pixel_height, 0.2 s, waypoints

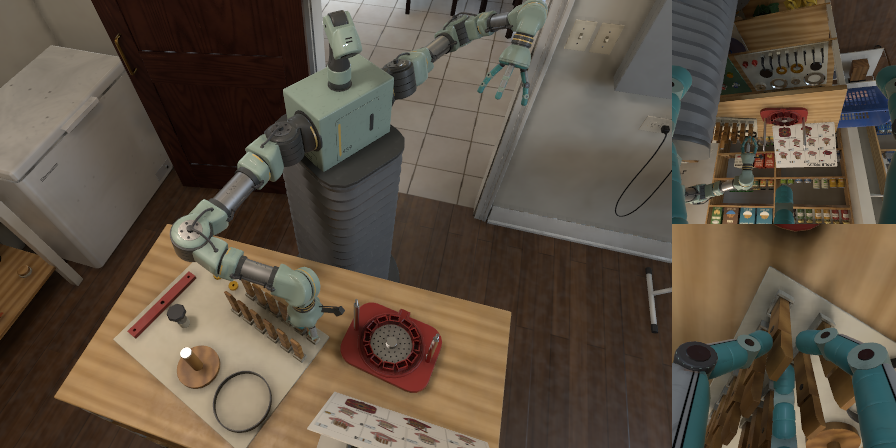R -121 1155 480, 0 100 0, -59 0 -81, 23, tips 0 -19 147, 17 10 147, -17 10 147. L 490 916 1145, -28 82 -51, 95 29 -6, 142, tips 0 82 147, 71 -41 147, -71 -41 147. Base. Camera 1279, -3 81 58, 100 4 0

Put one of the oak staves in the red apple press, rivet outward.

R308325124500500500492t500505500i495497500m504497500 L500094363500501499500
